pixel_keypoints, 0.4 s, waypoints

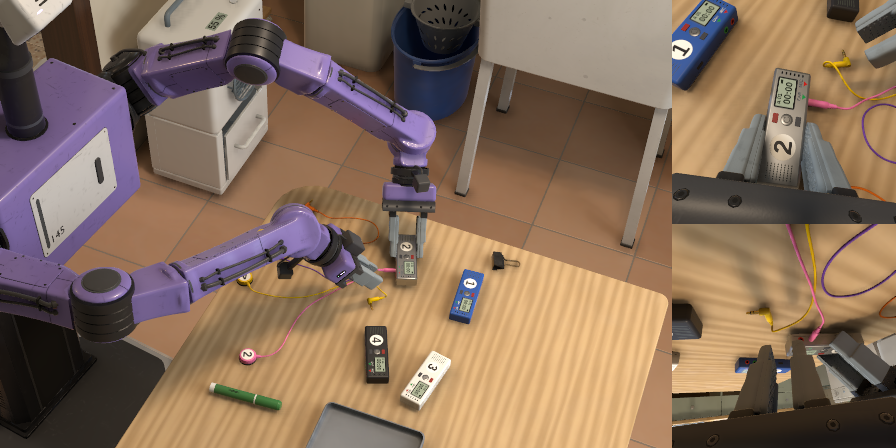R 60 90 1930, 61 38 70, -30 -70 64, 18. L 129 48 2019, -3 99 12, -100 -4 0, 37. Camera 1530, 2 -68 -73

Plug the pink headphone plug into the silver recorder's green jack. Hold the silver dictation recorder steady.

R491539499536588499530564500 L591443499568536501579540498
